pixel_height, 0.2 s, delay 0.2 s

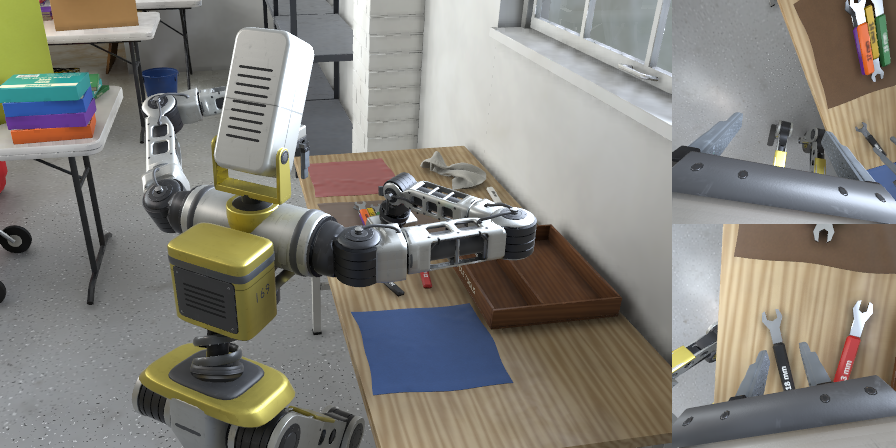R 110 808 1376, -14 95 27, 89 0 46, 42. L -136 669 1577, 0 100 0, 88 0 -47, 110. Base. Camera 866, 0 47 89, 100 0 0

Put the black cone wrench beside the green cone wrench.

R385265051500495501500 L283168197 B500500500
